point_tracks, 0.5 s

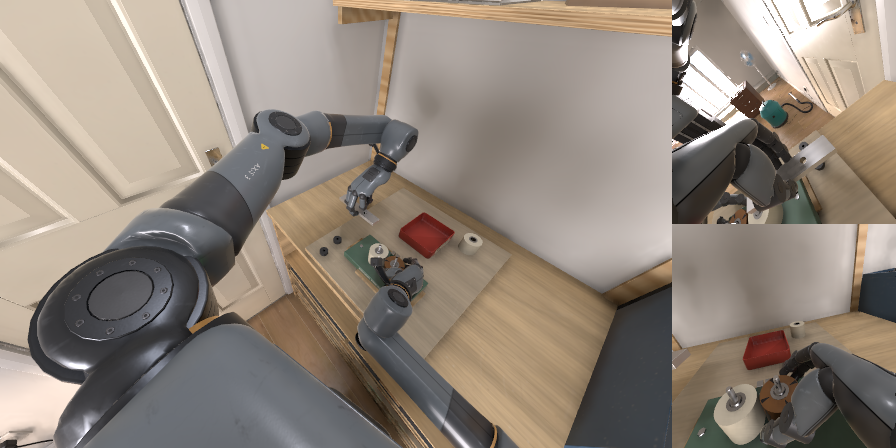R 168 123 641, -17 -5 98, 97 -17 16, 67, tips 17 3 124, 27 86 125, 6 87 125, -13 40 67. L 69 -52 680, -3 70 72, 78 -43 46, 22, tips 16 -27 123, 25 -66 125, 6 -66 124, -13 -42 57. Base. Camera 639, 0 -68 -73
0: (415.7, 278.3, 0.523)
1: (379.5, 269.3, 0.634)
2: (407.7, 263.0, 0.648)
3: (0.017, 0.003, 0.124)
4: (0.027, 0.086, 0.125)
5: (0.006, 0.087, 0.125)
6: (-0.013, 0.040, 0.067)
10: (362.5, 172.0, 0.594)
11: (362.7, 203.3, 0.689)
12: (352.5, 208.8, 0.670)
13: (0.016, -0.027, 0.123)
14: (0.025, -0.066, 0.125)
15: (0.006, -0.066, 0.124)
16: (-0.013, -0.042, 0.057)
base: (0.000, 0.000, 0.000)

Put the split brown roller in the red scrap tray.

0: (415.1, 277.8, 0.526)
1: (381.4, 268.4, 0.639)
2: (405.1, 263.1, 0.650)
3: (0.017, 0.008, 0.124)
4: (0.027, 0.077, 0.125)
5: (0.006, 0.077, 0.125)
6: (-0.013, 0.040, 0.068)
10: (362.5, 172.0, 0.593)
11: (361.0, 204.2, 0.686)
12: (354.3, 207.8, 0.673)
13: (0.019, -0.052, 0.115)
14: (0.024, -0.053, 0.120)
15: (0.006, -0.054, 0.119)
16: (-0.013, -0.041, 0.057)
